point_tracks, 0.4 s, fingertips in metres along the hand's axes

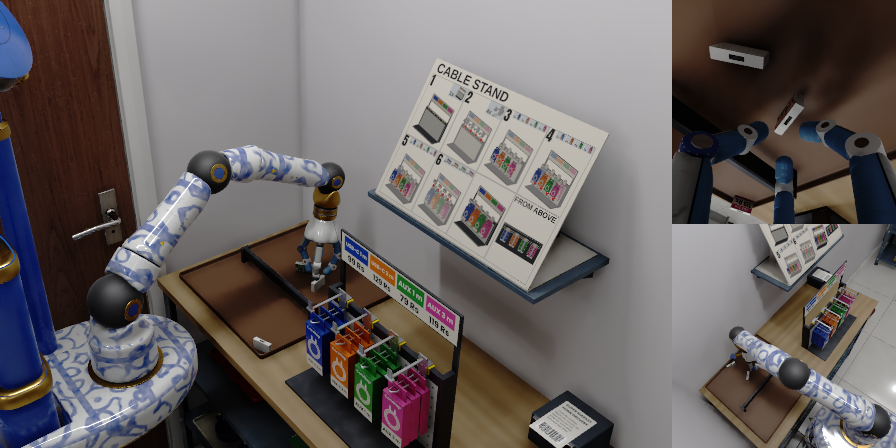R -47 118 2093, -13 92 38, 82 31 -48, 34, tips 0 -25 146, 21 13 146, -22 13 147. Base. Camera 1290, 0 -84 -54
0: (322.1, 226.2, 2.048)
1: (307.9, 266.0, 2.107)
2: (325.1, 273.3, 2.080)
3 thumb: (0.000, -0.025, 0.146)
4 index: (0.021, 0.013, 0.146)
5 middle: (-0.022, 0.013, 0.147)
base: (0.000, 0.000, 0.000)

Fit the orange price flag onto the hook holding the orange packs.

0: (322.5, 226.2, 2.048)
1: (308.6, 265.9, 2.108)
2: (325.8, 273.2, 2.082)
4 index: (0.021, 0.012, 0.147)
